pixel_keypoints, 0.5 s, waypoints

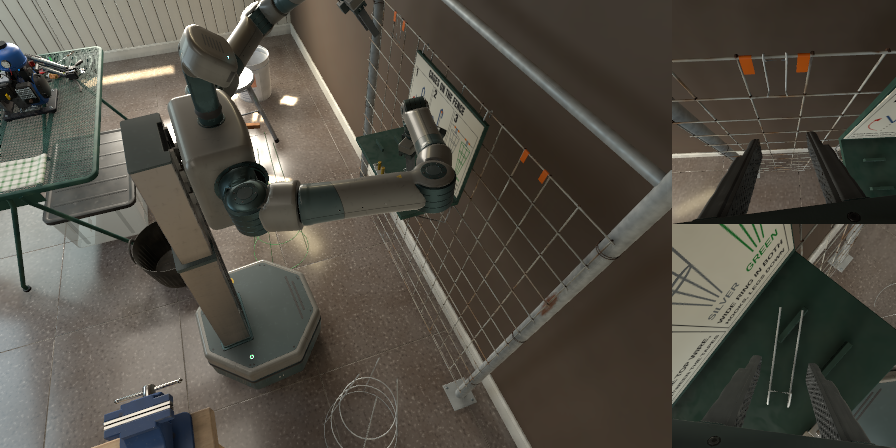R 282 -186 1339, 19 58 79, -63 69 -35, 55. L 128 -707 1397, 56 35 75, 39 68 -62, 55. Base. Camera 1959, 1 -61 -80

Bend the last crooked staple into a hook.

R579395526585422524573441524 L517170500539215500529203500 B500500500
